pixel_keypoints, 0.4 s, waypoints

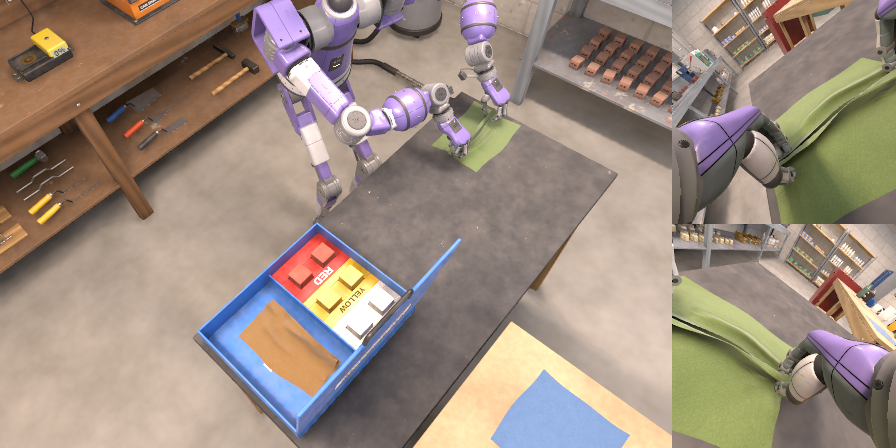R 397 -240 1672, 6 55 83, 71 56 -42, 0, tips 16 40 123, 23 55 125, 7 56 124, -10 43 56. L 538 -377 1755, 5 55 83, -71 -57 42, 19, tips 14 -26 124, 23 -61 124, 6 -60 123, -10 -40 64. Base. Camera 1300, -6 -55 -83

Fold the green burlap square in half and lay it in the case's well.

R623353501617390499619393502t500507497i499496499m499497498r500500500 L661299502651337499656341504t503479495i500507499m500505499r500500495 B500500500
